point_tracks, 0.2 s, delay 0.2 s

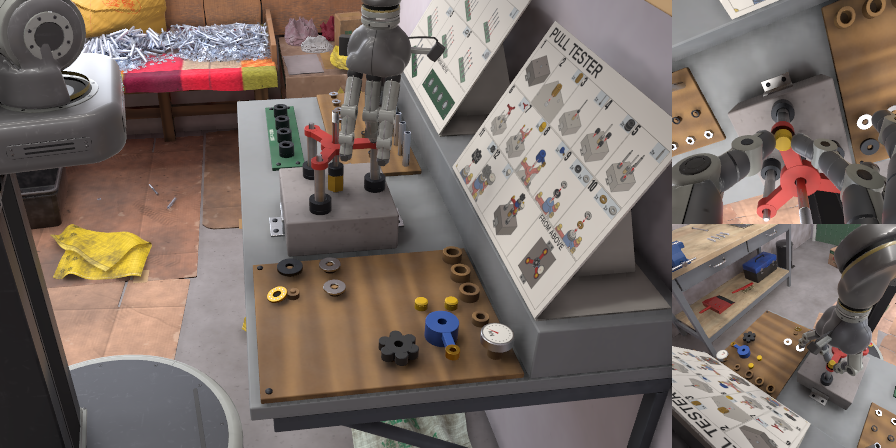R 69 -164 1228, 0 84 54, -25 52 -81, 15, tips 0 -21 175, 30 95 176, 0 17 178, -30 94 176. Camera 716, 0 -84 -55
0: (378.2, 57.0, 1.163)
1: (377.9, 121.4, 1.242)
2: (373.7, 129.9, 1.214)
3: (0.000, -0.021, 0.175)
4: (0.030, 0.095, 0.176)
5: (0.000, 0.017, 0.178)
6: (-0.030, 0.094, 0.176)

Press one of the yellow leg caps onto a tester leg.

0: (377.8, 59.0, 1.164)
1: (376.8, 124.9, 1.238)
2: (374.3, 130.0, 1.221)
3: (0.000, 0.002, 0.165)
4: (0.030, 0.100, 0.174)
5: (0.000, -0.017, 0.160)
6: (-0.030, 0.100, 0.174)
